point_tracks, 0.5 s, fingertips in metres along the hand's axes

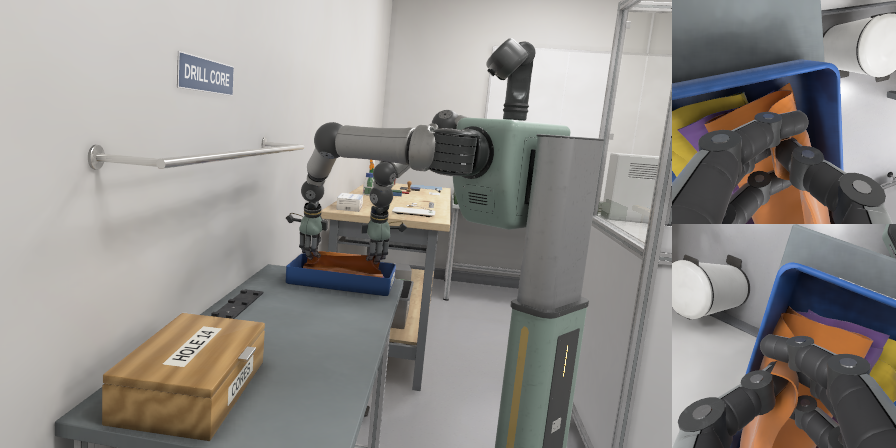R 134 115 2021, -6 89 46, 21 46 -86, 0, tips 0 -5 144, 23 -6 144, 0 10 150, -23 -5 144. L -81 100 2038, -2 90 44, 42 -39 82, 0, tips 0 3 144, 23 6 143, 0 -13 150, -23 3 144. Base. Camera 534, 7 -98 -17
0: (377.3, 225.6, 1.966)
1: (373.4, 255.1, 2.030)
2: (374.9, 258.1, 2.013)
3 thumb: (0.000, -0.005, 0.144)
4 index: (0.023, -0.006, 0.144)
5 middle: (0.000, 0.010, 0.150)
6 ring: (-0.023, -0.005, 0.144)
10: (311.6, 220.7, 1.985)
11: (312.7, 250.6, 2.046)
12: (310.1, 253.1, 2.030)
13 thumb: (0.000, 0.003, 0.144)
14 index: (0.023, 0.006, 0.143)
15 middle: (0.000, -0.013, 0.150)
16 ring: (-0.023, 0.003, 0.144)
base: (0.000, 0.000, 0.000)

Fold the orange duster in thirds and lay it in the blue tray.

0: (377.4, 232.5, 1.934)
1: (372.8, 259.3, 2.010)
2: (374.1, 262.9, 1.994)
3 thumb: (0.000, 0.006, 0.138)
4 index: (0.023, -0.006, 0.143)
5 middle: (0.000, -0.005, 0.144)
6 ring: (-0.023, -0.005, 0.143)
10: (308.4, 227.0, 1.952)
11: (311.5, 254.5, 2.026)
12: (309.0, 257.7, 2.011)
13 thumb: (0.000, -0.008, 0.138)
15 middle: (0.000, 0.004, 0.143)
16 ring: (-0.023, 0.003, 0.143)
